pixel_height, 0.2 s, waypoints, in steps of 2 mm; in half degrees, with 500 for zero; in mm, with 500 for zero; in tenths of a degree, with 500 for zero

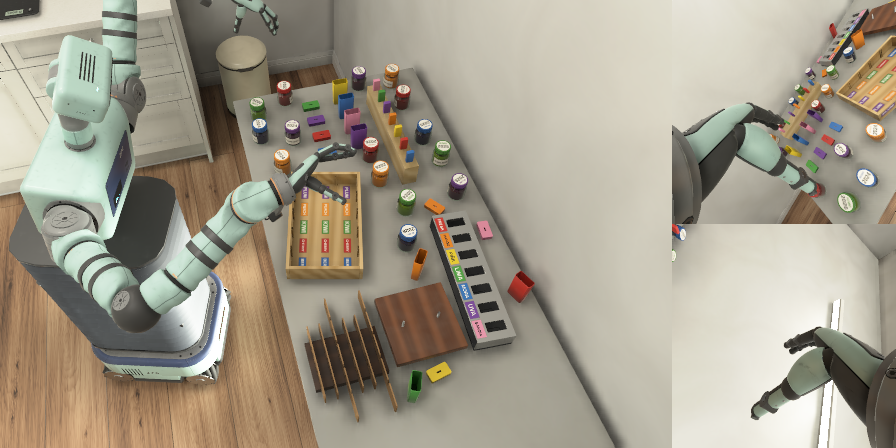R 22 862 705, 98 18 -11, 18 -42 89, 81, tips 13 -10 103, 18 89 104, 3 90 105. L -207 910 1233, 0 100 0, -100 0 4, 81, tips 13 10 103, 18 -89 104, 3 -90 105. Base. Camera 2158, 0 82 57, 100 0 0

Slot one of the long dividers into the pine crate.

R341221602540517554500t500500500i500500500 L254029624500500500500
